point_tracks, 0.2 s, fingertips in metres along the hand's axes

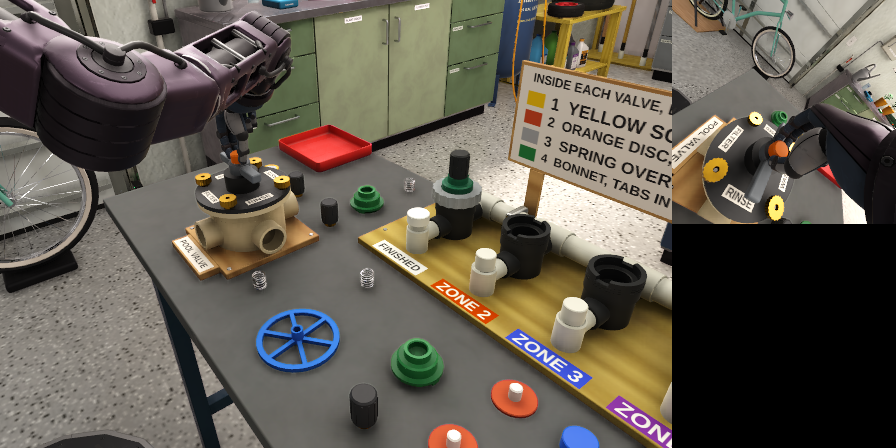R -153 -110 782, 4 84 53, -57 -42 71, 18, tips 13 23 104, 20 54 105, 5 54 105, -8 33 50, -18 33 45. Base. Camera 471, -5 -85 -53
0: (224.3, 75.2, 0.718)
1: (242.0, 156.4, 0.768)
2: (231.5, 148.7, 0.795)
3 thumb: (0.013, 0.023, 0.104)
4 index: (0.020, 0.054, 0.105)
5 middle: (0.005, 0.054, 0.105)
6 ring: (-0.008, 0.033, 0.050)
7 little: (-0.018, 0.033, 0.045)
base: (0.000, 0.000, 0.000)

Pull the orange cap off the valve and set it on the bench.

0: (223.5, 68.4, 0.713)
1: (239.3, 149.1, 0.769)
2: (232.8, 144.5, 0.785)
3 thumb: (0.014, 0.031, 0.102)
4 index: (0.020, 0.048, 0.103)
5 middle: (0.005, 0.049, 0.103)
6 ring: (-0.008, 0.034, 0.048)
7 little: (-0.018, 0.034, 0.043)
